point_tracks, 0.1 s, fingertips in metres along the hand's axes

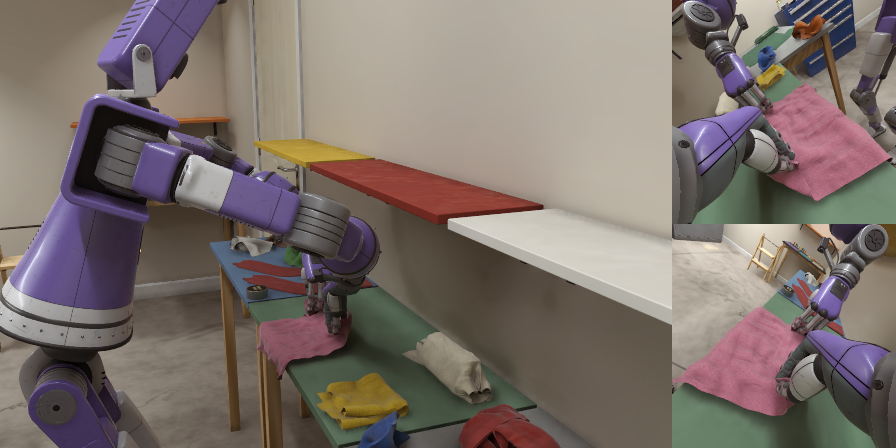R -5 236 1484, -1 98 20, -29 -20 94, 0, tips 14 41 123, 20 53 125, 4 54 124, -13 50 121. L -58 205 1633, -2 98 21, -32 -20 93, 0, tips 15 -38 126, 23 -50 126, 4 -49 126, -13 -48 122. Base. Camera 605, -2 -98 -22
0: (333.4, 276.3, 1.459)
1: (333.9, 328.8, 1.474)
2: (331.4, 325.8, 1.493)
3 thumb: (0.014, 0.041, 0.123)
4 index: (0.020, 0.053, 0.125)
5 middle: (0.004, 0.054, 0.124)
6 ring: (-0.013, 0.050, 0.121)
10: (312.4, 258.7, 1.608)
11: (310.6, 303.9, 1.643)
12: (312.9, 306.5, 1.624)
13 thumb: (0.015, -0.038, 0.126)
14 index: (0.023, -0.050, 0.126)
15 middle: (0.004, -0.049, 0.126)
16 ring: (-0.013, -0.048, 0.122)
base: (0.000, 0.000, 0.000)

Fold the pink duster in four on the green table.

0: (341.0, 277.2, 1.465)
1: (343.5, 329.3, 1.481)
2: (340.8, 326.1, 1.501)
3 thumb: (0.016, 0.048, 0.120)
4 index: (0.020, 0.048, 0.123)
5 middle: (0.004, 0.052, 0.124)
6 ring: (-0.012, 0.049, 0.121)
10: (318.9, 259.3, 1.615)
11: (319.2, 304.3, 1.650)
12: (321.6, 306.8, 1.632)
13 thumb: (0.016, -0.055, 0.120)
14 index: (0.020, -0.040, 0.122)
15 middle: (0.005, -0.044, 0.123)
16 ring: (-0.013, -0.047, 0.122)
